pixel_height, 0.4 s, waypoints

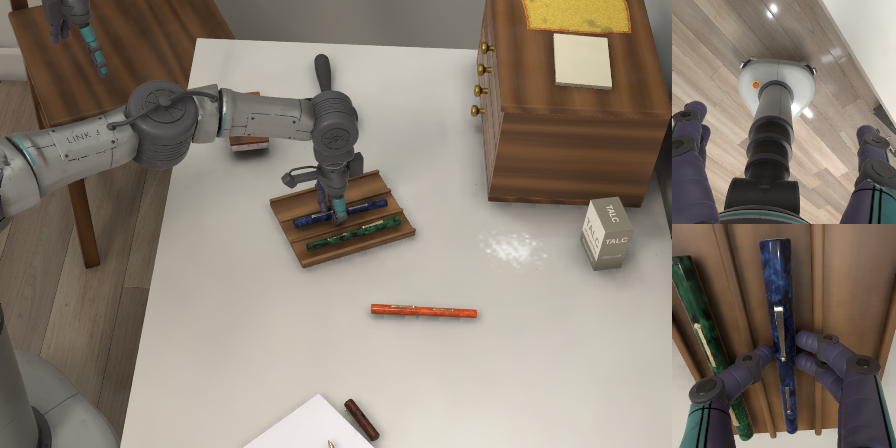R 26 1136 1069, 3 100 1, -36 0 93, 12, tips 0 -11 96, 8 12 96, -8 11 97. L -311 938 1166, 0 100 0, 68 0 -73, 83, tips 0 50 96, 8 -49 97, -8 -49 97. Camera 1156, 2 73 68, 100 -3 0

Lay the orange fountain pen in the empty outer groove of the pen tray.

R333199047500500500502t500498500i500501500m500502500 L080051218
